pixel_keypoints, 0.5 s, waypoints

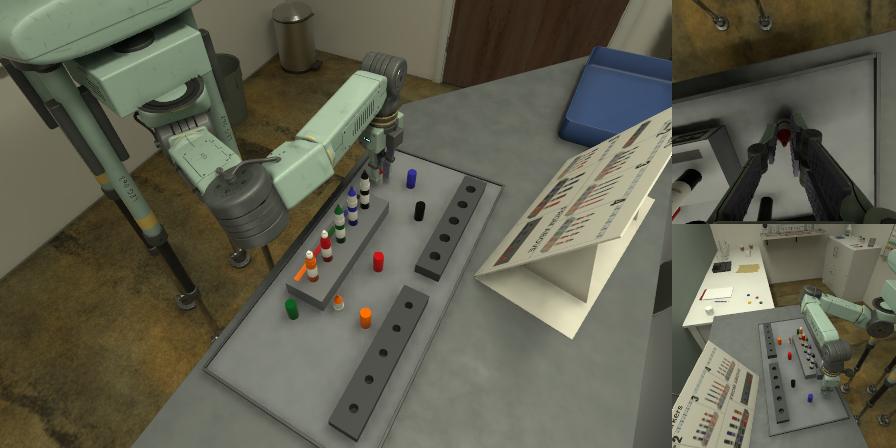R 98 -119 940, 5 62 78, 69 -59 42, 14. Base. Camera 707, -5 -62 -78

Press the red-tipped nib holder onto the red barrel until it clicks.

R540298380535379393543369391 B500500500
